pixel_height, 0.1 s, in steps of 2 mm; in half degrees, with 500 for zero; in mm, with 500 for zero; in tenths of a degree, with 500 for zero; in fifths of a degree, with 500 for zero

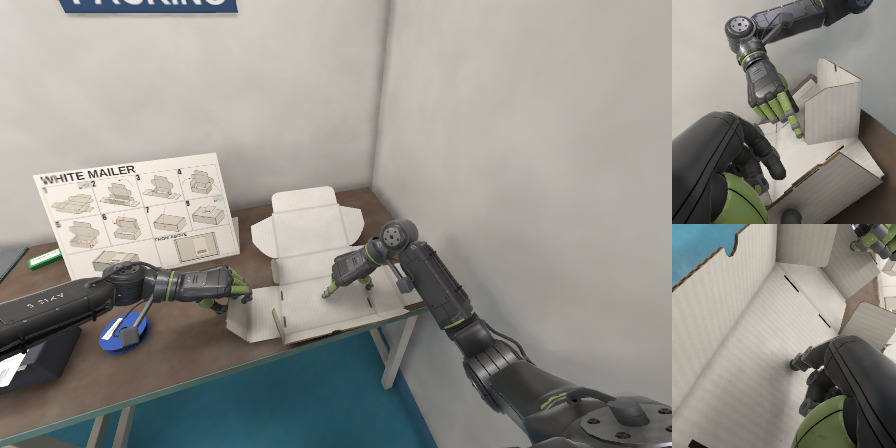R 30 563 409, -2 98 19, -98 2 -21, 70, tips 16 -10 122, 15 108 123, 6 44 74, -10 40 66, -22 39 60. L -213 518 340, 44 88 18, -87 47 -16, 16, tips 17 -21 107, 18 -62 108, 7 -44 74, -10 -40 66, -21 -40 59. Base. Head -18 40. Camera 1426, 0 64 77, 100 0 0

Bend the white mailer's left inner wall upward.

R348295421499500492485t501502501i505484504m500500500r500500500l500500500 L240304452499499502498t500500500i500505500m500500500r500500500l500500500
